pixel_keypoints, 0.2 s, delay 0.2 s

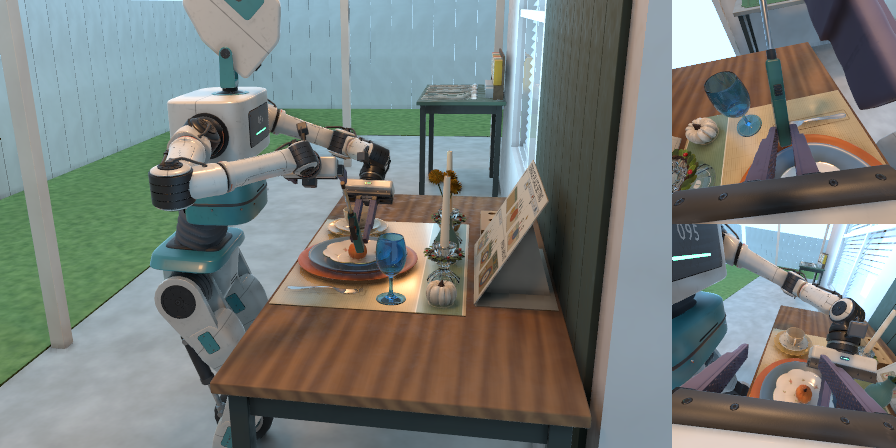R -43 -117 1730, 13 11 98, 99 2 -14, 118. L 60 34 1706, -19 85 -49, -96 -6 27, 21. Base. Camera 679, -3 -95 -31

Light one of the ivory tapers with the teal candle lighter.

L521464508506514499513518504 B500500500
